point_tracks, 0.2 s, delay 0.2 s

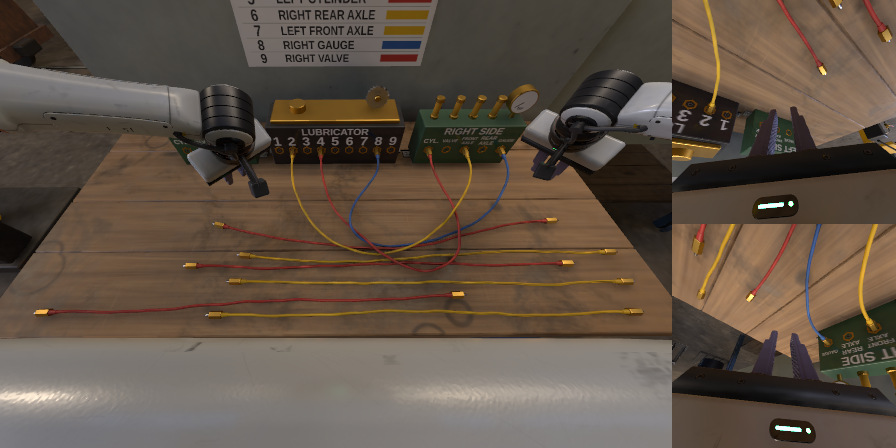R 481 -125 549, 48 16 86, -61 -65 45, 24. L -230 -113 543, -36 8 93, -72 61 -33, 24. Base. Head 0 57. Camera 518, 0 -54 -84
0: (562.2, 145.9, 0.446)
1: (554.1, 173.9, 0.539)
2: (534.8, 163.5, 0.559)
10: (231.8, 155.3, 0.432)
11: (225.3, 178.8, 0.536)
12: (242.1, 168.3, 0.551)
base: (0.000, 0.000, 0.000)
head: (0.002, 1.000)

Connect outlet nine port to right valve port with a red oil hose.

0: (575.7, 151.3, 0.441)
1: (571.0, 185.6, 0.524)
2: (554.2, 172.3, 0.547)
10: (222.1, 163.3, 0.425)
11: (211.3, 191.1, 0.520)
12: (226.3, 178.0, 0.539)
head: (0.001, 0.999)
